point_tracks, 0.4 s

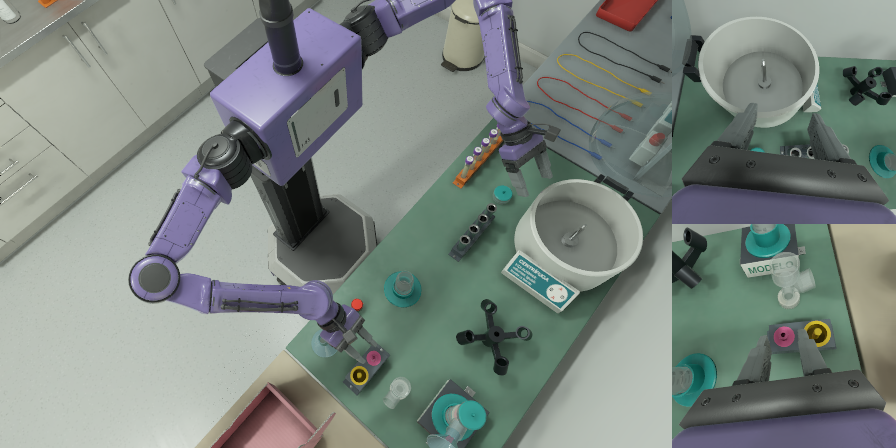R 71 310 1083, 58 67 46, -61 73 -29, 39. L 490 -103 1086, 47 79 39, -80 57 -20, 72. Base. Camera 1202, -7 -42 -91
0: (335.6, 321.1, 1.029)
1: (371.1, 339.1, 1.092)
2: (356.8, 358.7, 1.075)
10: (518.4, 139.2, 1.040)
11: (519.9, 191.6, 1.077)
12: (546.2, 171.2, 1.096)
base: (0.000, 0.000, 0.000)

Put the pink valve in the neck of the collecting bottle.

0: (345.5, 329.4, 1.045)
1: (379.9, 346.5, 1.109)
2: (365.9, 366.0, 1.092)
10: (518.6, 139.3, 1.040)
11: (520.0, 191.7, 1.077)
12: (546.4, 171.3, 1.096)
